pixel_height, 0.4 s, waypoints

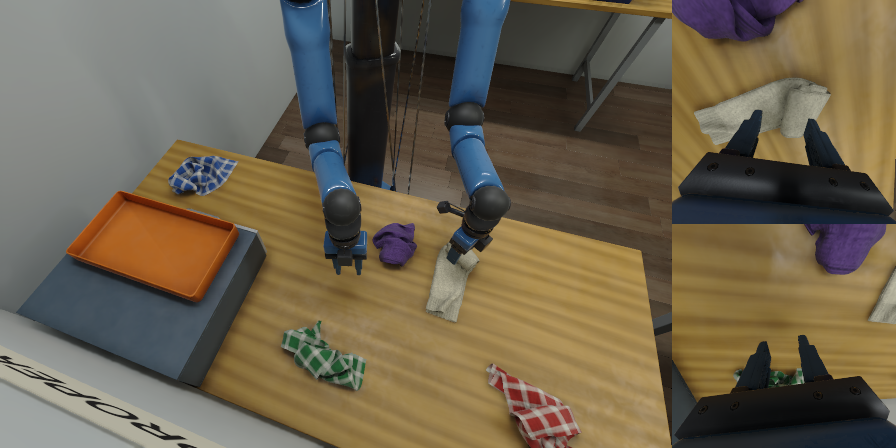R 2 757 352, 5 99 -13, 100 -6 -7, 40. L 306 804 417, 1 100 1, 77 -2 63, 60. Base. Camera 885, -3 84 54, 100 4 0

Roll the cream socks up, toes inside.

R348267128 L469240071486517520490 B500500500
